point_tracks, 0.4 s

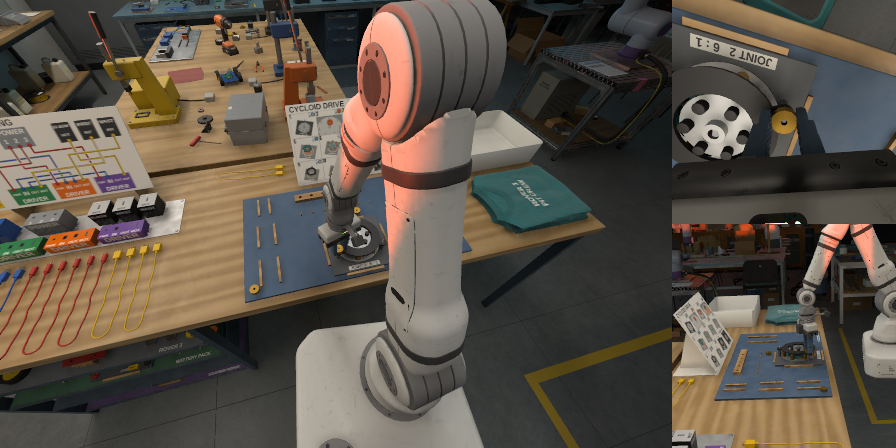R 9 74 748, 0 64 77, -82 44 -36, 25. Base. Head -6 52. Camera 708, 0 -62 -79
0: (338.7, 222.3, 0.656)
1: (344.1, 244.1, 0.757)
2: (331.9, 251.2, 0.740)
base: (0.000, 0.000, 0.000)
head: (-0.112, 0.906)

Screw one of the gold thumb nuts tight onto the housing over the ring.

0: (338.4, 222.1, 0.655)
1: (345.7, 242.7, 0.759)
2: (329.6, 252.2, 0.737)
